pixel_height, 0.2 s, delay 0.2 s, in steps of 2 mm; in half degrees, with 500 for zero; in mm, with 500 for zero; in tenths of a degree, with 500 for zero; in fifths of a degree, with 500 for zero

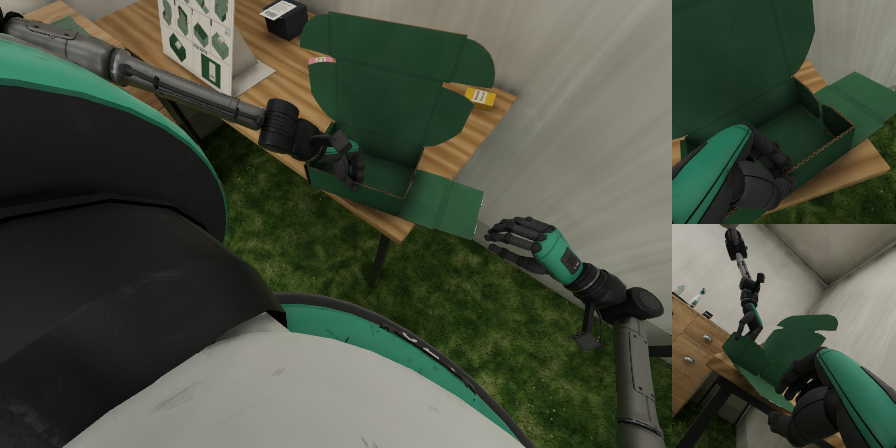R 304 510 206, -61 57 55, -42 -82 38, 21, tips 15 29 124, 21 65 126, 4 65 126, -12 66 121, -28 68 109. L 14 463 329, 22 93 -28, -58 -10 -81, 0, tips 17 -42 124, 21 -55 125, 5 -53 124, -12 -50 121, -28 -52 110. Base. Head 35 59. Camera 1306, -5 89 45, 100 5 0

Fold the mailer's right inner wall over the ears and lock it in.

R493241398500500500499t500500499i500500500m500500500r500500500l500500500 L352186417500500501500t503466479i498520490m500508496r501504498l500500500 B500500500 E500500
